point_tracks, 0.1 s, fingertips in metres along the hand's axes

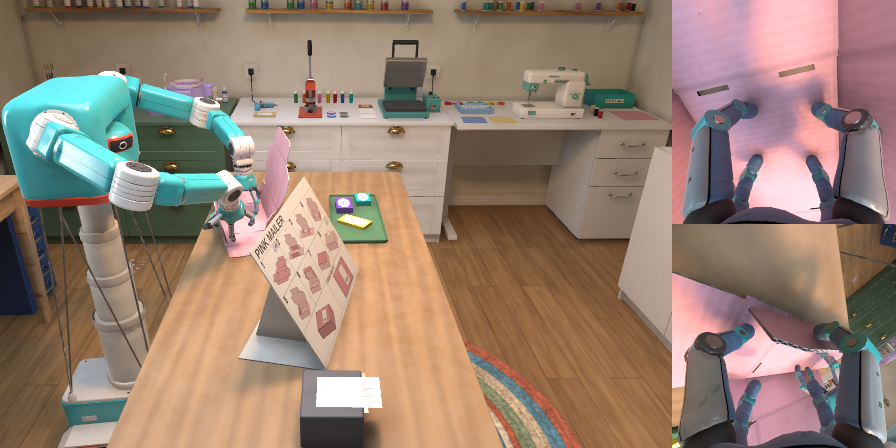R -309 -1 1661, -7 46 89, -6 -89 45, 85, tips 0 -49 123, 49 0 123, 0 49 123, -49 0 123. L -305 -54 1860, -1 90 43, 67 -31 67, 78, tips 0 46 123, 45 0 123, 0 -45 123, -47 0 123. Base. Camera 773, 1 -90 -43
0: (228.7, 203.3, 1.555)
1: (232.3, 238.3, 1.638)
2: (233.0, 207.5, 1.685)
3 thumb: (0.000, -0.049, 0.123)
4 index: (0.049, 0.000, 0.123)
5 middle: (0.000, 0.049, 0.123)
6 ring: (-0.049, 0.000, 0.123)
10: (242.5, 173.8, 1.808)
11: (255.9, 202.9, 1.893)
12: (233.4, 211.5, 1.827)
13 thumb: (0.000, 0.046, 0.123)
14 index: (0.045, 0.000, 0.123)
15 middle: (0.000, -0.045, 0.123)
16 ring: (-0.047, 0.000, 0.123)
base: (0.000, 0.000, 0.000)

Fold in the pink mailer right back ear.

0: (228.8, 204.8, 1.540)
1: (232.3, 240.1, 1.623)
2: (233.1, 208.9, 1.670)
3 thumb: (0.000, -0.050, 0.123)
5 middle: (0.000, 0.050, 0.123)
10: (242.1, 177.7, 1.814)
11: (256.0, 206.2, 1.902)
12: (231.7, 215.5, 1.831)
14 index: (0.048, 0.000, 0.125)
15 middle: (0.000, -0.053, 0.124)
16 ring: (-0.043, 0.000, 0.123)
